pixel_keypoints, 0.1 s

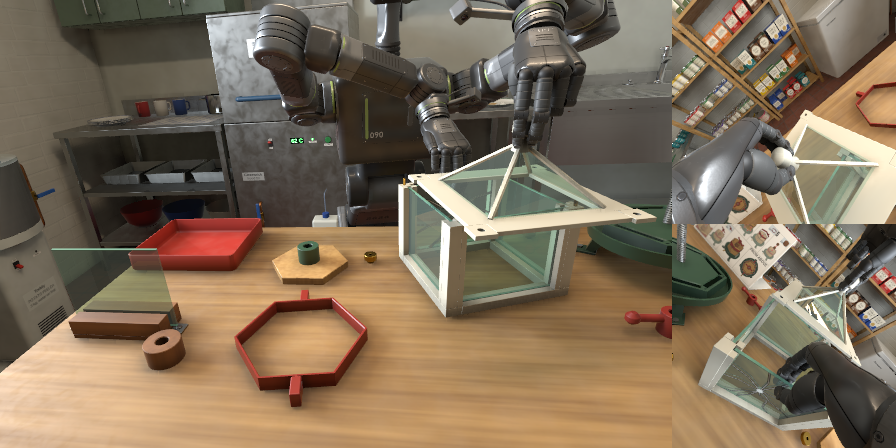R 235 -72 781, 8 95 32, 18 30 -94, 0, tips 15 39 123, 24 52 125, 6 52 125, -10 40 64, -21 39 58. L 252 -118 525, 5 94 33, 24 -33 91, 8, tips 15 -34 123, 24 -59 125, 6 -55 123, -11 -43 56, -22 -42 51. Base. Camera 399, -7 -92 -39

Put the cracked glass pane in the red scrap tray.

R617351500614441500618444500t510551458i492471481m497473480r500500497l501501498 L696216499684362492687365506t501484494i498512496m500505497r500500500l501500500 B500500500
